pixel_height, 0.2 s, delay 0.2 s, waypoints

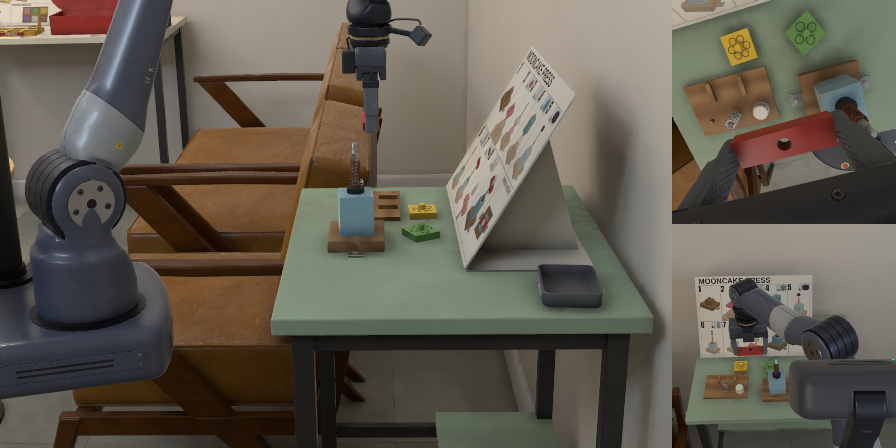R 47 382 1626, 0 100 -1, 0 -1 -100, 83. Camera 566, -1 33 95, 100 2 0

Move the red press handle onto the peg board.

R379137142501496499497
